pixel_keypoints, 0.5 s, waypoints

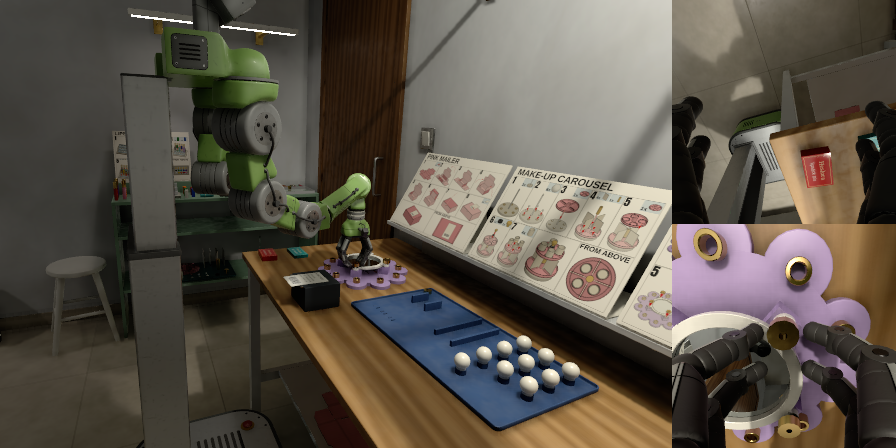R 60 125 1418, -3 97 25, -93 6 -35, 31, tips 18 -24 147, 18 24 147, -18 23 147, -18 -23 147. L -352 -63 1738, -4 97 25, 99 1 12, 126, tips 18 74 147, 18 -74 147, -18 -74 147, -18 74 147. Base. Camera 539, 4 -97 -25

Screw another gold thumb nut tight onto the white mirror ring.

R515505489513552497514560481t500500500i500501500m500500500r500500500 L415433500433477500397476500 B500500500
